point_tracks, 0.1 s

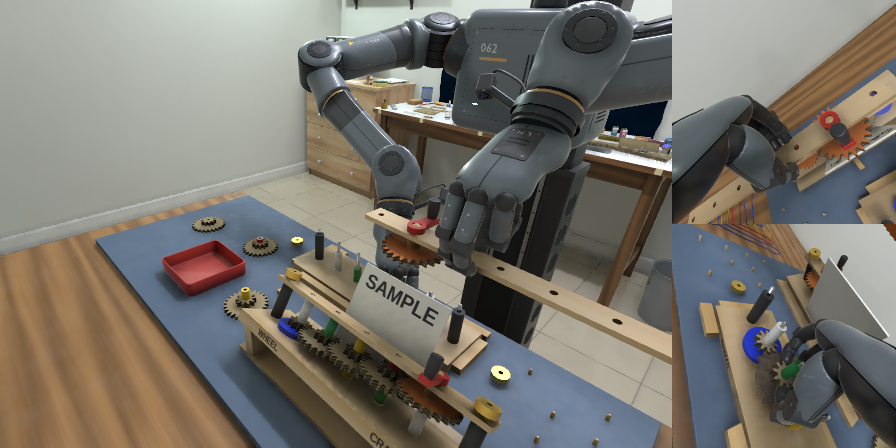R 107 128 666, -3 90 45, -8 44 -89, 15, tips 16 24 107, 26 67 109, 6 44 68, -13 40 60. L 144 29 421, -3 89 46, 73 -29 62, 24, tips 17 -27 123, 25 -68 124, 6 -68 125, -14 -43 56. Camera 1260, 3 -89 -45
0: (405.8, 236.4, 0.613)
1: (397.6, 292.9, 0.682)
2: (399.0, 305.6, 0.651)
3: (0.016, 0.024, 0.107)
4: (0.026, 0.067, 0.109)
5: (0.006, 0.044, 0.068)
6: (-0.013, 0.040, 0.060)
10: (494.3, 139.3, 0.367)
11: (480.5, 243.8, 0.435)
12: (458.7, 257.5, 0.408)
13: (0.017, -0.027, 0.123)
14: (0.025, -0.068, 0.124)
15: (0.006, -0.068, 0.125)
16: (-0.014, -0.043, 0.056)

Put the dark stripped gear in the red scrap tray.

0: (407.1, 226.0, 0.604)
1: (398.9, 286.9, 0.666)
2: (399.8, 294.1, 0.648)
3: (0.018, 0.033, 0.104)
4: (0.025, 0.058, 0.105)
5: (0.006, 0.044, 0.066)
6: (-0.013, 0.040, 0.059)
10: (494.2, 139.1, 0.366)
11: (476.9, 245.8, 0.430)
12: (462.4, 255.0, 0.412)
13: (0.020, -0.051, 0.116)
14: (0.025, -0.056, 0.121)
15: (0.006, -0.057, 0.120)
